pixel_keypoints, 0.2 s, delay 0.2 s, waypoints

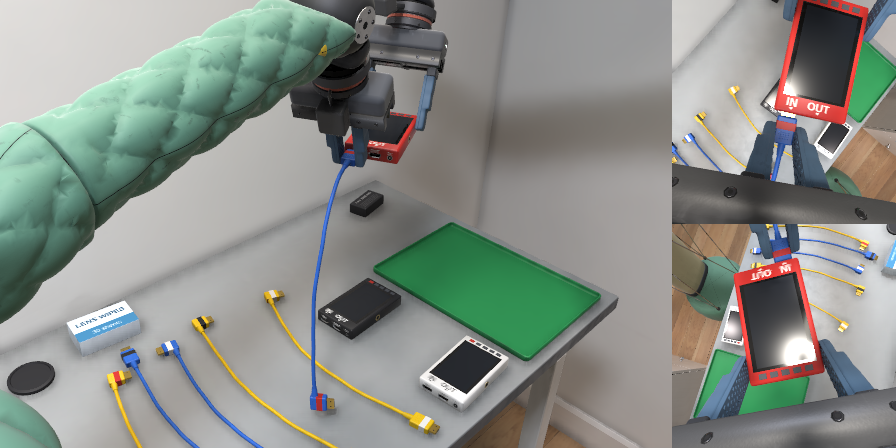R 78 -148 960, -18 98 6, -95 -19 26, 71. L 17 -88 862, 10 60 79, 95 18 -26, 19. Camera 694, 1 -85 -53

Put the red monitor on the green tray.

R569214497582348497526336494 L506283510523391514509388508
